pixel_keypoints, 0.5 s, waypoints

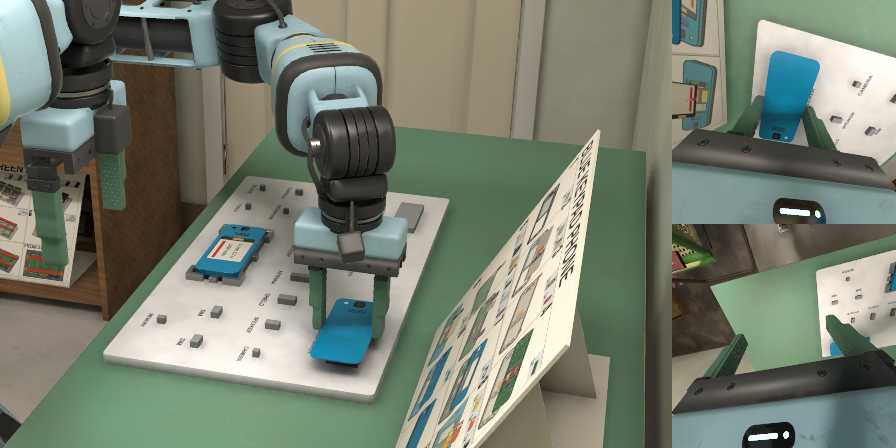R -228 -1 1023, -1 90 44, 25 -42 87, 110. L 14 105 1214, -2 90 44, -97 -12 22, 55. Base. Camera 1468, 1 -90 -44

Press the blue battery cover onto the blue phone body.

R239311500 L459428564433565560486577562 B500500500
